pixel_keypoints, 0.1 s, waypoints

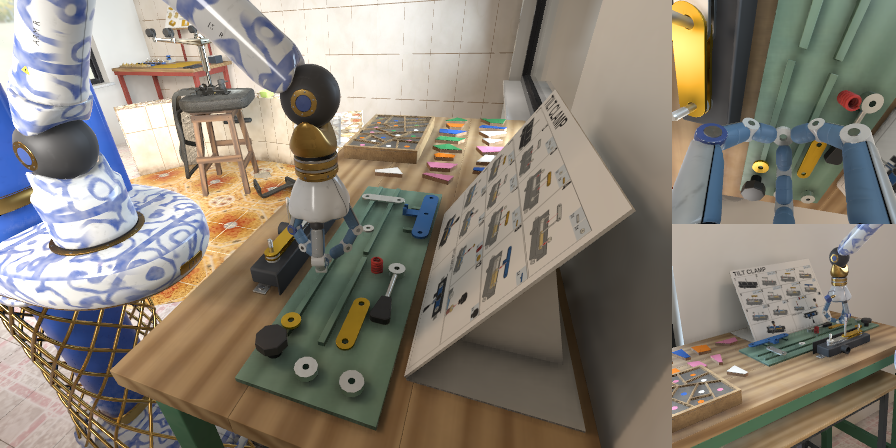R -18 58 562, 6 85 52, 82 26 -51, 17, tips 0 -17 132, 14 8 132, -14 8 133. Base. Camera 1246, -6 -85 -52

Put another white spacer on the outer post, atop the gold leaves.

R434418511439519500451522519t500506497i493496496m507496496 B500500500
